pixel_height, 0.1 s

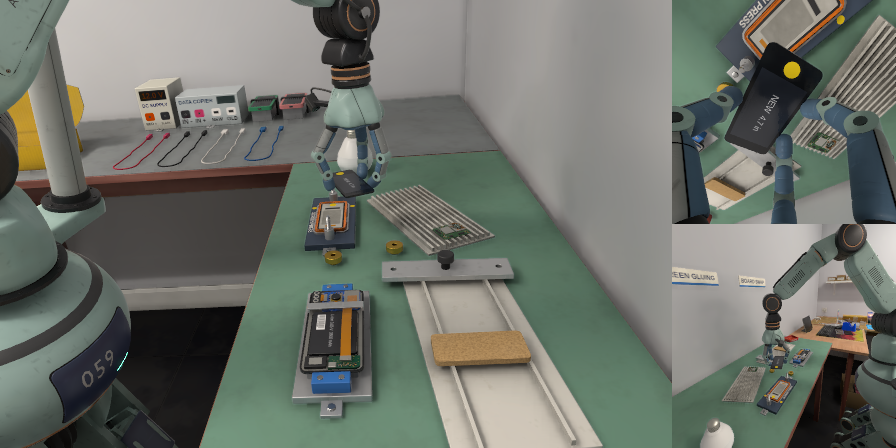R 12 315 791, 1 100 -1, 95 -1 32, 53, tips 0 -50 147, 22 13 147, -23 13 147. Base. Camera 430, -4 45 89, 100 8 0

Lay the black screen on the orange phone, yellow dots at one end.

R343177096500530500497t500502500i499499500m501499500 B500500500
